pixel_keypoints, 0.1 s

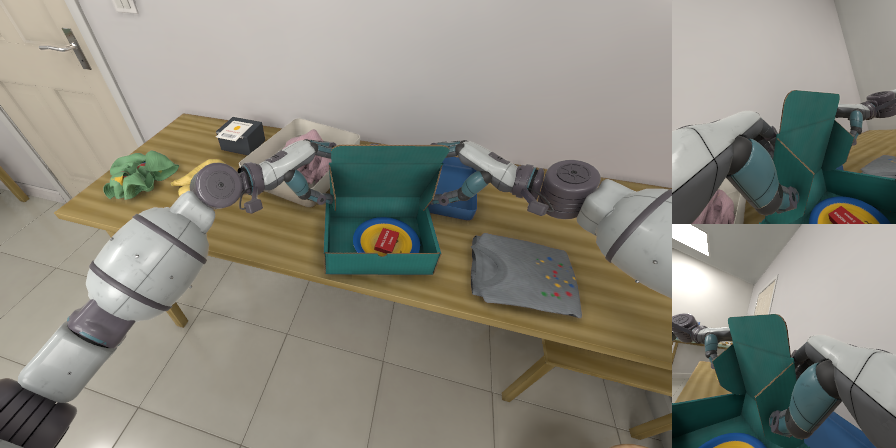R 208 -92 718, -69 32 65, -41 -91 1, 53, tips 21 22 153, 30 95 155, 6 95 154. L -5 -93 720, 70 33 63, -43 90 0, 53, tips 21 -21 153, 30 -95 155, 6 -94 154. Base. Head -5 46. Camera 1435, 0 -70 -72

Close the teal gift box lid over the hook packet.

R646428505599476512587436505t501501500i501499500m500501500 L453426505489475512502435505t502499500i500501499m500500500 B500500500 E501500
